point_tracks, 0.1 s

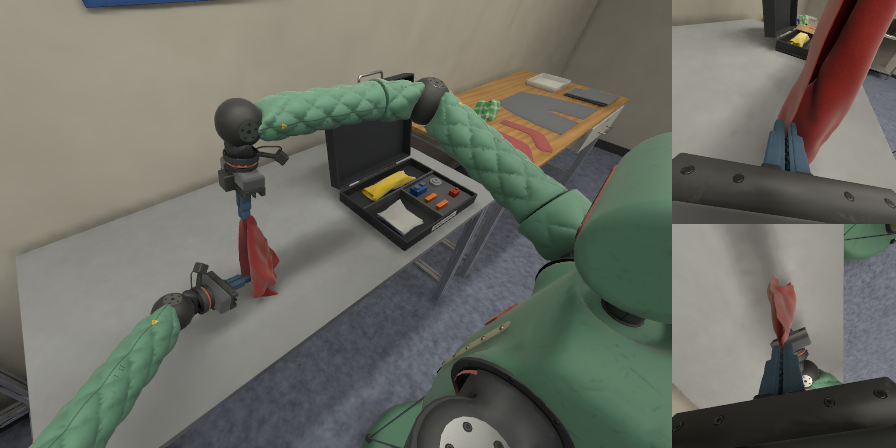R -209 -25 684, -15 78 61, 64 55 -54, 2. L -252 151 845, 57 -25 78, 78 45 -43, 2. Base. Camera 772, 4 -72 -69
0: (240.9, 164.8, 0.610)
1: (241.1, 209.4, 0.690)
2: (245.5, 214.4, 0.678)
10: (207.1, 295.0, 0.751)
11: (248.3, 278.5, 0.840)
12: (243.2, 274.4, 0.849)
base: (0.000, 0.000, 0.000)

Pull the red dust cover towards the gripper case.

0: (240.9, 164.8, 0.610)
1: (241.1, 209.5, 0.689)
2: (245.5, 214.3, 0.678)
10: (207.1, 294.9, 0.751)
11: (248.7, 278.8, 0.839)
12: (242.8, 274.0, 0.850)
